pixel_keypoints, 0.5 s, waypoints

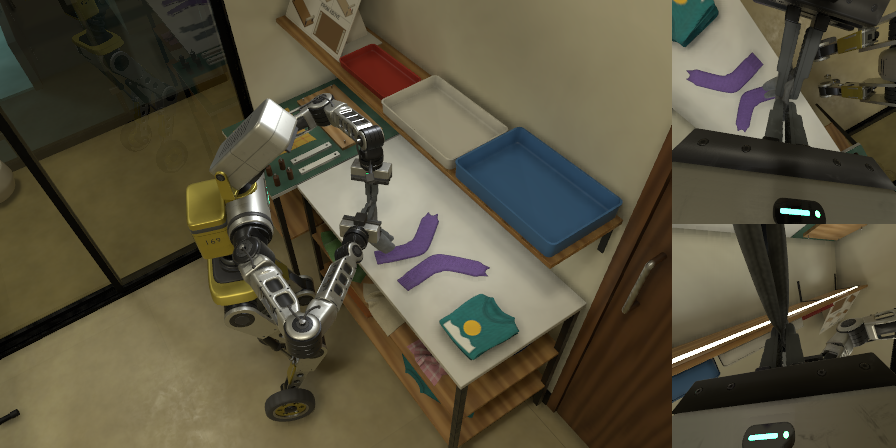R 100 -46 1659, 32 -63 71, -95 -17 27, 7. L 107 -76 1668, 6 76 64, -95 -16 28, 5. Base. Camera 2331, -11 -64 -76

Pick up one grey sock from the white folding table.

R521514500536476501530474499 L534411500526459503545462497 B500500500
